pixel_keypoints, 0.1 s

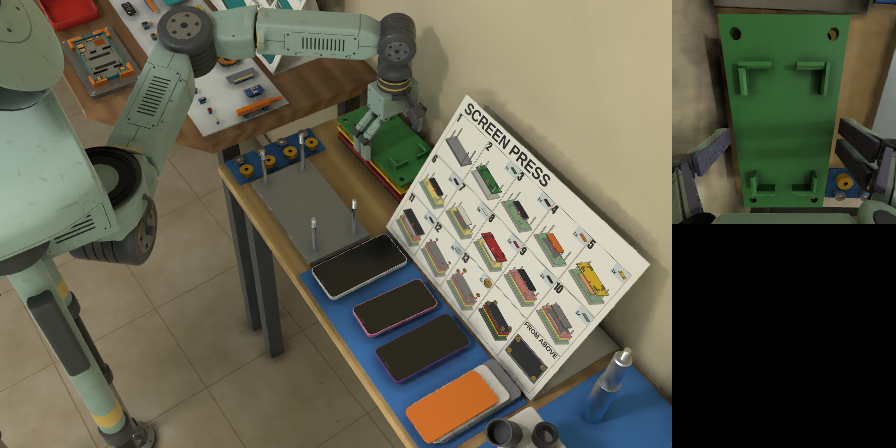R 107 -165 1493, 0 64 77, -84 42 -34, 120. Camera 1099, -1 -64 -77

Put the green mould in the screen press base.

R556306500576359497529393502
